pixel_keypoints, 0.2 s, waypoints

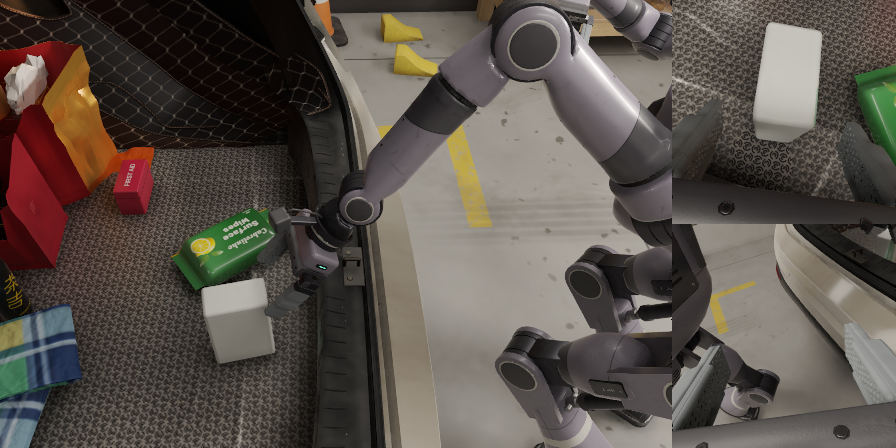R 390 -318 1060, -31 90 -32, -95 -27 17, 94. L -98 90 892, -64 61 47, -20 -72 66, 94. Camera 886, 0 -68 -74

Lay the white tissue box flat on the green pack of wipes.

R723164500 L479529512426560504434635516
